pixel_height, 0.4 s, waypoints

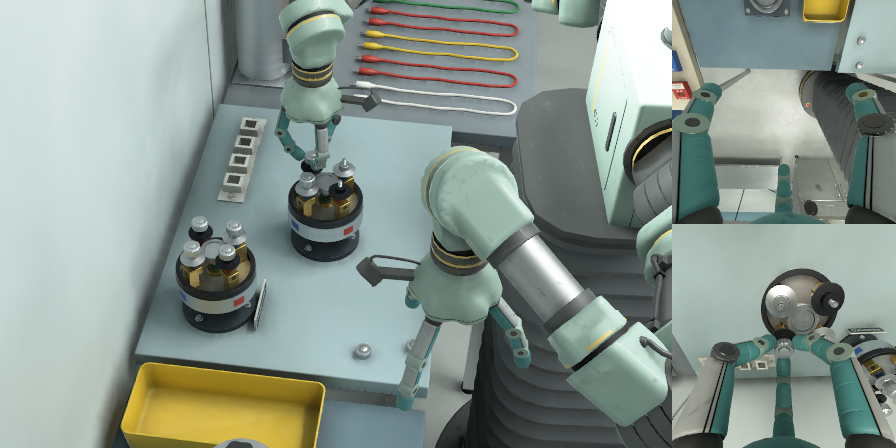R -19 1111 1288, 0 100 0, -65 0 -76, 22, tips 0 -19 147, 16 10 147, -17 9 147. L 137 937 760, 0 100 0, -40 0 92, 142, tips 0 82 147, 71 -41 147, -71 -41 147. Base. Camera 1266, 1 70 71, 100 -2 0

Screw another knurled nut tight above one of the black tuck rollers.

R311153156500388500506t500497500i503501500m498501500 L446349329500501501500 B500500500
